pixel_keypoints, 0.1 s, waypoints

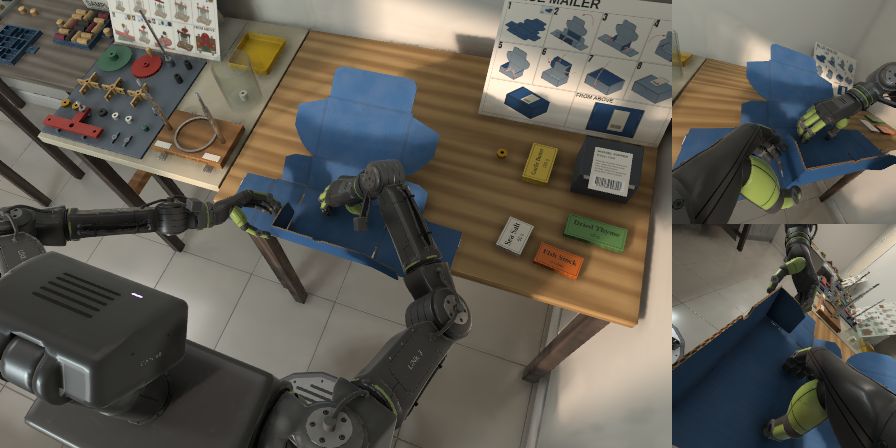R 25 -22 1125, 16 43 89, -92 -25 29, 76, tips 15 1 125, 21 92 125, 5 92 125, -12 93 122, -28 94 107. L -150 -5 1099, 82 51 25, -39 83 -40, 51, tips 15 -14 124, 21 -81 125, 4 -79 125, -12 -80 122, -28 -82 109. Base. Camera 1866, -14 -48 -87

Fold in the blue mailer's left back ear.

R502452508531496504491481508t500500499i499502501m500499501r500500500l500501500 L379452508418508509429475506t500501501i500503500m500500501r500499500l500500500 B500500500
